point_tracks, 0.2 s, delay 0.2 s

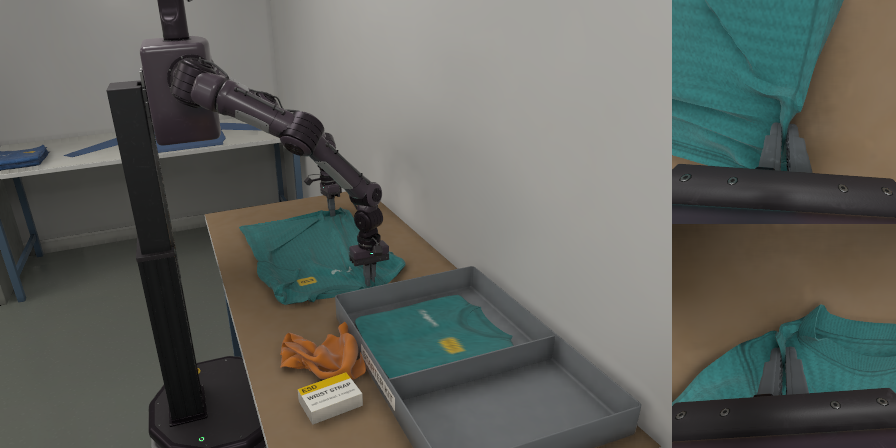R 103 175 1651, 4 92 40, -95 17 -28, 4. L -16 -44 2163, 9 96 27, -32 -23 92, 5. Base. Camera 1645, -5 -91 -40
0: (368.1, 244.9, 1.603)
1: (372.5, 279.5, 1.654)
2: (365.2, 281.0, 1.647)
10: (328.2, 182.6, 2.131)
11: (330.1, 211.3, 2.175)
12: (332.1, 212.6, 2.152)
base: (0.000, 0.000, 0.000)

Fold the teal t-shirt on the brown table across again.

0: (368.1, 245.4, 1.604)
1: (372.1, 280.1, 1.655)
2: (365.5, 281.5, 1.648)
10: (328.1, 183.2, 2.131)
11: (330.2, 212.1, 2.173)
12: (332.3, 213.3, 2.148)
